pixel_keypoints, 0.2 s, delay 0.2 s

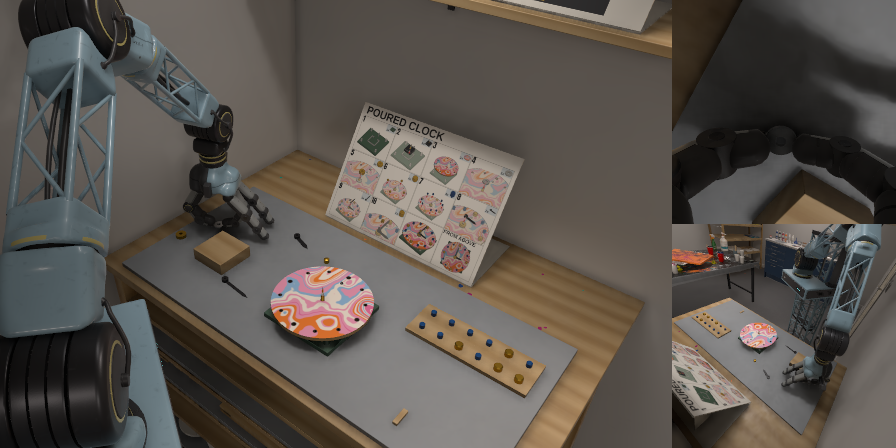R -281 1 1482, -3 80 60, 99 9 -8, 15, tips 0 -23 158, 30 115 164, 0 16 160, -30 114 165. Camera 1778, 2 -80 -59

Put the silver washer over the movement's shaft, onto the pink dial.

R391418448391484449400484452t500504499i500487508m500495498r500490506
